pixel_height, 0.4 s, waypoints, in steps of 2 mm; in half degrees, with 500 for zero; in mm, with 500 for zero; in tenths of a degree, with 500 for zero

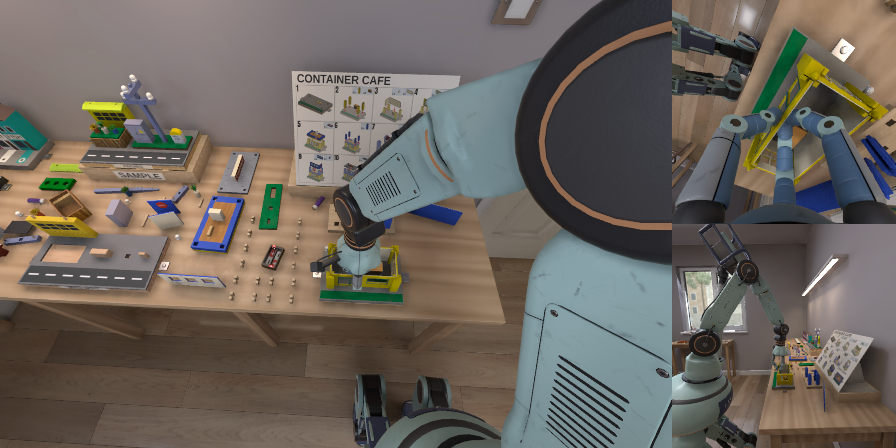R 46 608 251, 2 100 -6, 5 6 100, 1, tips 0 -11 147, 6 5 145, -5 5 146. Base. Camera 1448, 0 84 54, 100 0 0

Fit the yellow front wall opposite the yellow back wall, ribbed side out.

R356275418500500500499t500514492i485490489m516490488 B500500500
